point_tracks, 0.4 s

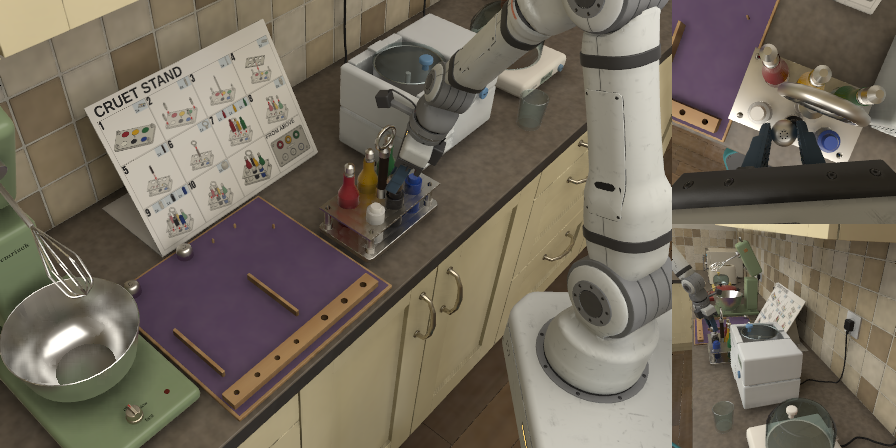R 108 -81 1326, -34 61 72, 27 -67 69, 29. Base. Camera 1011, 1 -71 -70
0: (422.6, 132.1, 1.239)
1: (391.7, 187.0, 1.309)
2: (397.4, 169.8, 1.343)
base: (0.000, 0.000, 0.000)

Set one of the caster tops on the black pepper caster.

0: (423.6, 132.3, 1.256)
1: (393.9, 185.2, 1.328)
2: (397.3, 171.6, 1.355)
